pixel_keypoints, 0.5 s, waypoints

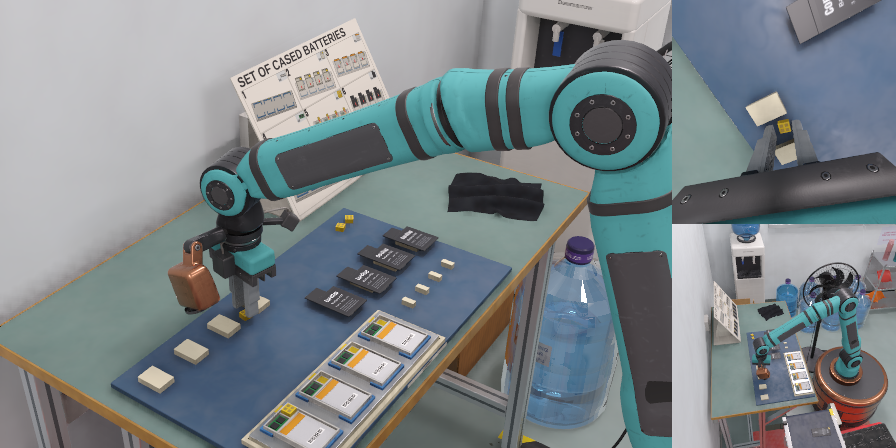R -145 128 1353, 0 85 53, 68 39 -62, 23. Camera 863, 0 -85 -53

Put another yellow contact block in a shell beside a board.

R404530503401614503417633503
